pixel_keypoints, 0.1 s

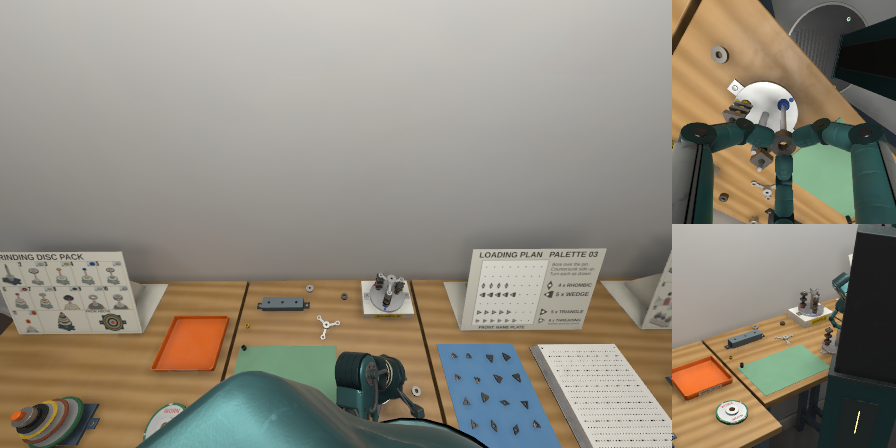R 107 427 647, 0 70 72, -97 18 -17, 21, tips 0 -20 136, 16 9 136, -16 9 136. Base. Head 50 46. Camera 1729, 0 -69 -72

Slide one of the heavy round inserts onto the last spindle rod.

R545727519544742515534747519t500504498i493496496m507496496 B500500500 E500500
